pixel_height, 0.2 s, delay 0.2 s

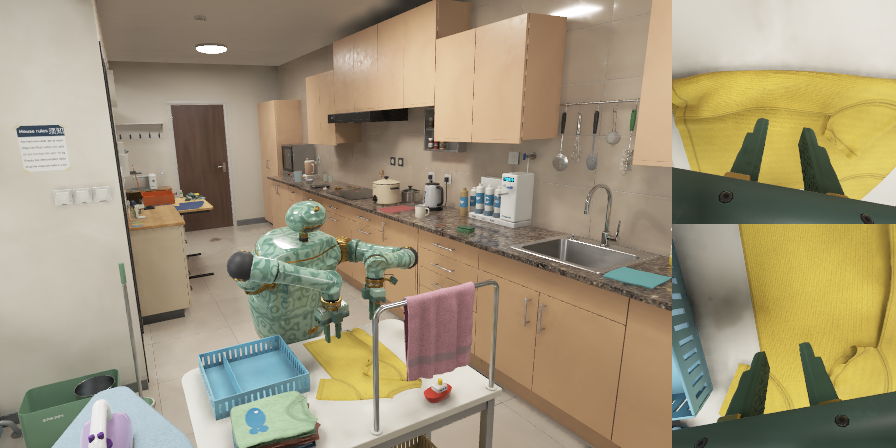R -32 706 1350, 1 99 13, 84 -8 53, 31. L 119 700 1472, -3 99 -11, 26 -10 -96, 31. Base. Camera 824, -1 22 97, 100 3 0

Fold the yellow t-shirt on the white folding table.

R330341118488520503500 L361318115500534495500 B500500500
